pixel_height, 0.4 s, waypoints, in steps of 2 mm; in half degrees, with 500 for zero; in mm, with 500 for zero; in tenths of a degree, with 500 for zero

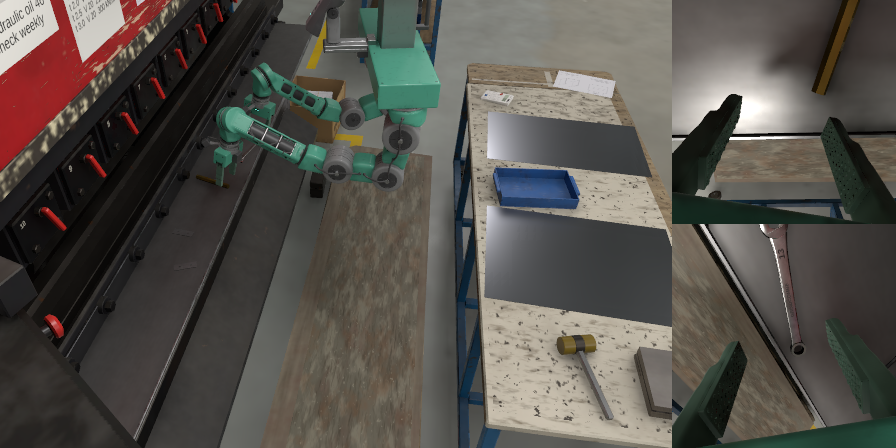R -309 1199 1934, -21 98 2, -92 -20 34, 72. L -385 1203 1636, -21 98 2, 40 6 91, 72. Base. Camera 2247, 0 65 76, 100 0 0

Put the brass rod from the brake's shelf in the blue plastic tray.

R255131524500500500501 L224177522500498500500 B484490468
